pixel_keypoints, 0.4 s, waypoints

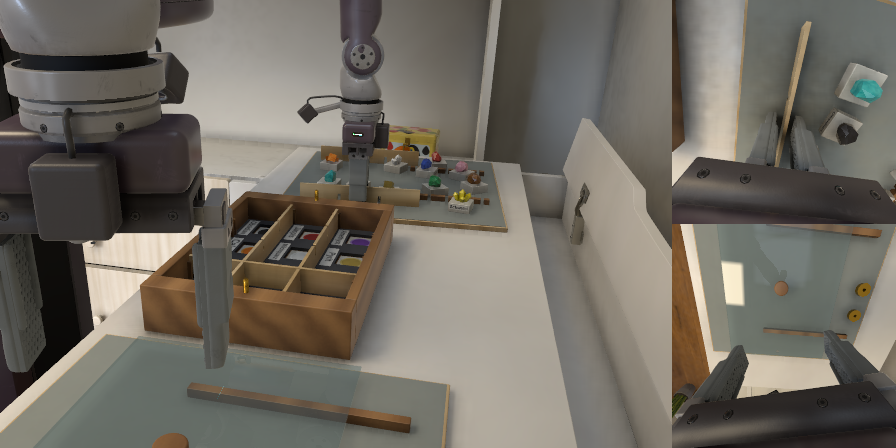R -120 64 347, -2 93 37, 100 0 6, 94. L 38 -56 1043, -2 93 37, 13 -36 92, 20. Base. Camera 361, 2 -93 -37

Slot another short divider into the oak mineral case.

R260354501 L524340500523443490521449508 B500500500
